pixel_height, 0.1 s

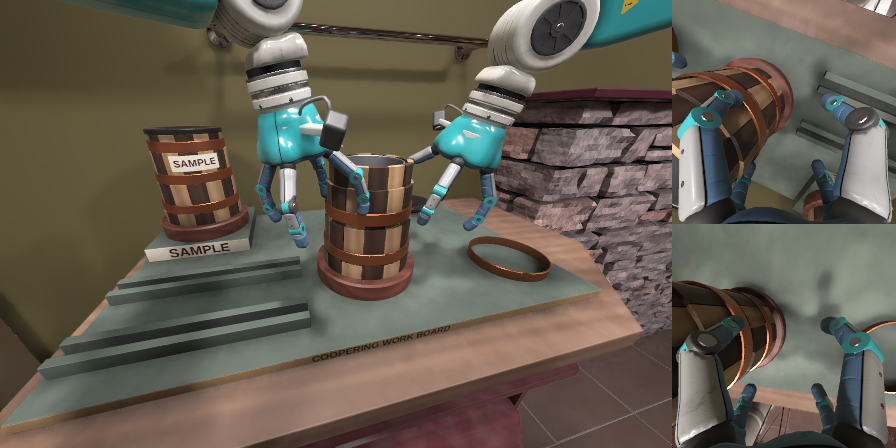R 153 127 334, -26 95 16, 80 30 -52, 104, tips 0 -61 122, 58 0 123, 0 57 123, -57 0 123. L -28 116 279, 20 97 12, -19 16 -97, 103, tips 0 58 123, 62 0 122, 0 -59 123, -58 0 123. Base. Head -24 26. Camera 256, 0 43 90, 100 0 0

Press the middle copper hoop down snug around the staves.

R430213114498499498486t500504501i500500500m500501500r500500500 L316222123500500503499t500500500i493500502m500501501r500500501 B500500500
